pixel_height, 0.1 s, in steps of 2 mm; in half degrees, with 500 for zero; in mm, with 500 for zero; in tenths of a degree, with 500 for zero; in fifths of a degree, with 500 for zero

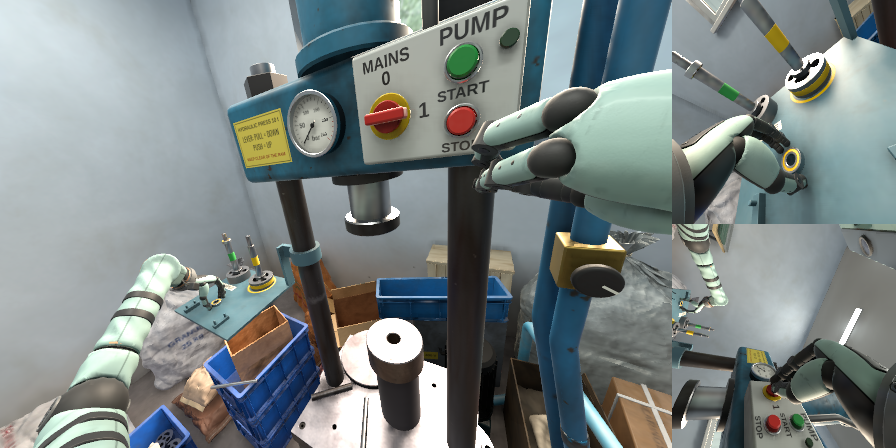R 101 39 150, -5 23 97, -85 -52 7, 0, tips 11 35 104, 18 42 105, 4 42 105. L -450 399 581, 0 100 0, -20 0 -98, 41, tips 12 -12 105, 18 -66 106, 4 -66 106. Base. Head 43 10. Camera 1311, -6 34 94, 99 16 0

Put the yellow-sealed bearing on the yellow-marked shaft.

R495177636t500503499i499497499m500500500 L215300456500500500494t500496500i500505500m500504500 B500500500 E499501
